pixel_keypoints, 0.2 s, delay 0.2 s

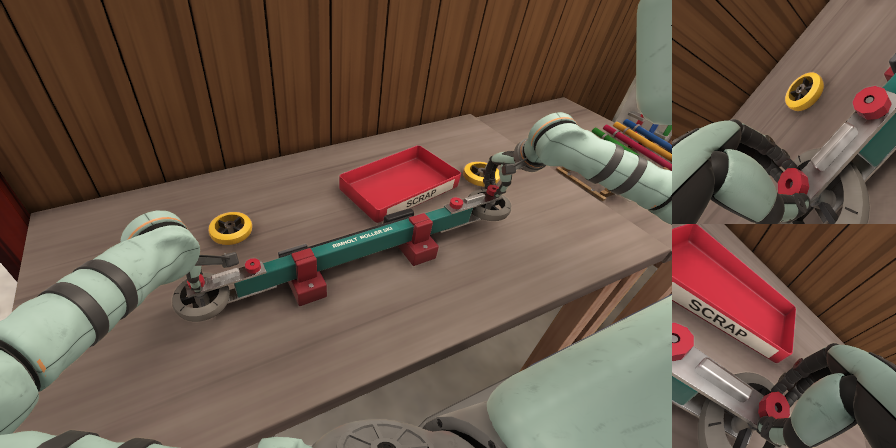R 351 -78 872, 0 74 67, -22 -65 72, 20, tips 14 23 104, 18 56 105, 3 56 105. L -240 97 674, 0 74 67, 36 62 -69, 20, tips 13 -23 104, 18 -56 106, 3 -56 105. Base. Camera 636, 1 -74 -67

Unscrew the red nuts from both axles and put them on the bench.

R672374501662448512650444489t500517495i499488497m501493498 L341504499366584514354576485t502484495i499512496m501507498 B500500500
